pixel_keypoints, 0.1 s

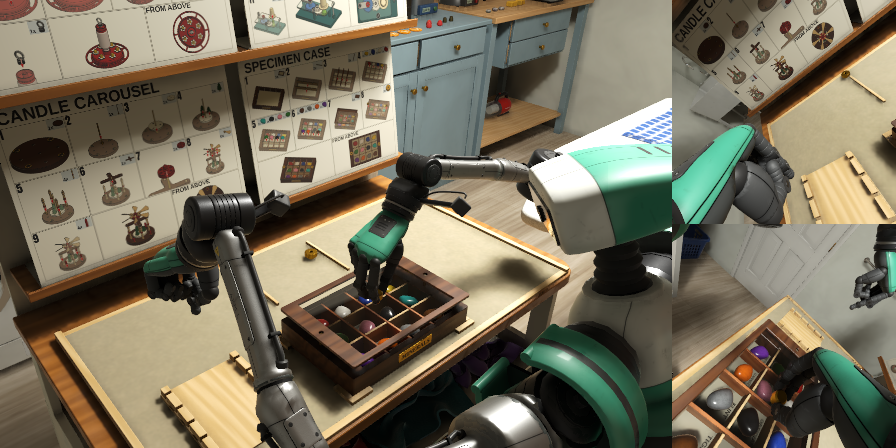R 71 117 1030, -5 87 48, -67 33 -66, 10, tips 15 34 124, 24 61 125, 5 57 125, -11 43 56, -22 42 51. L -199 118 837, -2 87 49, 71 36 -60, 0, tips 21 -44 80, 18 -48 125, 6 -43 75, -10 -40 66, -22 -39 60. Base. Camera 709, 1 -86 -50

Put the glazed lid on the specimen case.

R546511500544597497537604503t501522491i498488496m500489495r500499500l501500500 L350514500t500500500i499500500m500500500r500500500l501500500 B500500500
